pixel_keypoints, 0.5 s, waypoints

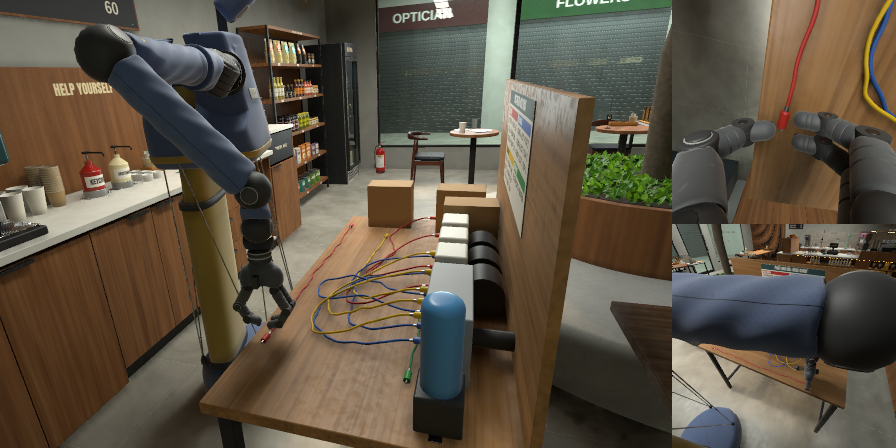R -184 261 1063, 3 96 27, 99 2 -17, 19, tips 0 -21 159, 15 20 160, -15 20 160. Base. Camera 637, -5 -94 -34

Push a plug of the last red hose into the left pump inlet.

R427602515425664514436665515i500500500m500500500 B500500500
